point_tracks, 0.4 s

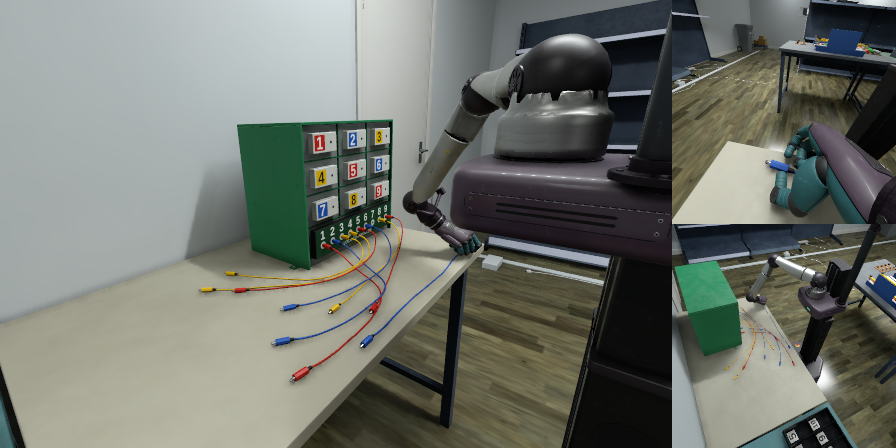R 420 86 1040, 42 70 57, 69 16 -71, 11, tips 18 28 106, 18 66 108, 6 43 74, -10 40 66, -21 39 59. Base. Camera 418, -3 -95 -31
0: (456.6, 223.5, 0.972)
1: (459.6, 248.4, 1.052)
2: (469.0, 250.5, 1.029)
3: (0.018, 0.028, 0.106)
4: (0.018, 0.066, 0.108)
5: (0.006, 0.043, 0.074)
6: (-0.010, 0.040, 0.066)
7: (-0.021, 0.039, 0.059)
base: (0.000, 0.000, 0.000)

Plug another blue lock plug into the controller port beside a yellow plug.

0: (456.6, 227.3, 0.976)
1: (459.6, 251.8, 1.056)
2: (468.9, 254.0, 1.034)
4: (0.017, 0.066, 0.108)
5: (0.006, 0.044, 0.074)
